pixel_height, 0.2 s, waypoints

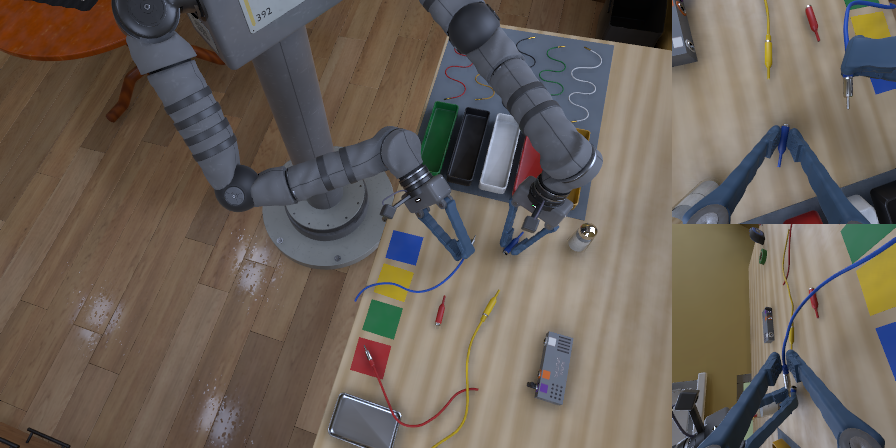R 142 973 359, 50 45 -73, -53 83 15, 8. L 255 1029 392, -25 94 -25, -72 -1 69, 11. Camera 1057, -11 91 40, 99 12 0

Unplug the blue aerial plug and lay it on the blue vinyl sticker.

R461248094499484516492 L511245018499500499489
